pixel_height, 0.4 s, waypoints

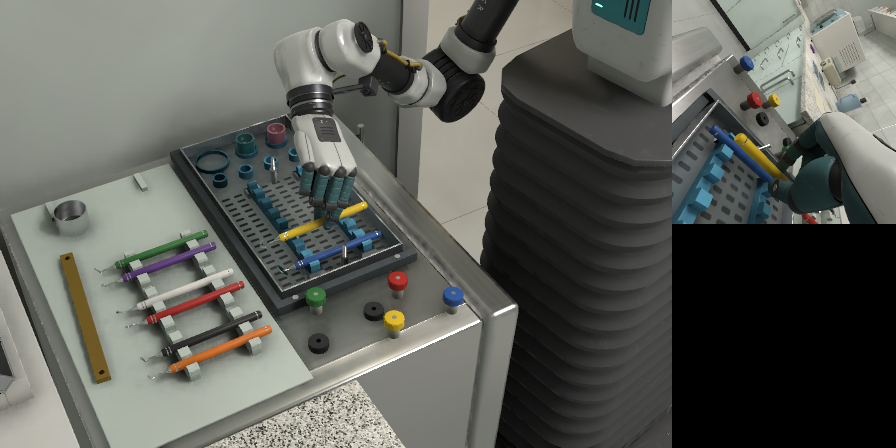R -28 832 948, -19 91 -36, 47 -23 -85, 0, tips 15 36 125, 16 58 125, 7 44 66, -10 41 59, -22 41 53. Base. Camera 901, -1 67 75, 100 1 0

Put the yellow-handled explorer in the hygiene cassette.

R329225045499500499500t501507498i501495499m500500500r500500500l500500500
